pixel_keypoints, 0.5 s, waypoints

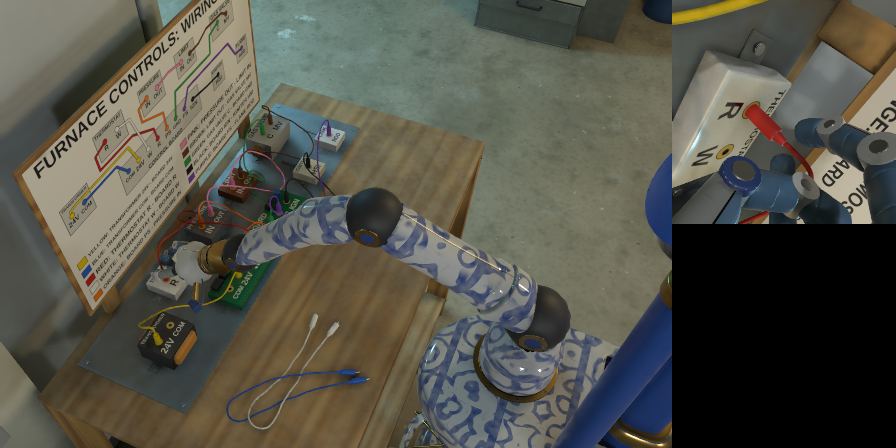R -370 99 1421, -75 17 64, -57 -66 -50, 26, tips 0 29 101, 15 8 146, -15 8 146. Base. Camera 2071, 1 -63 -77

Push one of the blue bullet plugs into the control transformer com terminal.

R370553491341573491328557493t500500502i499500500m501500500
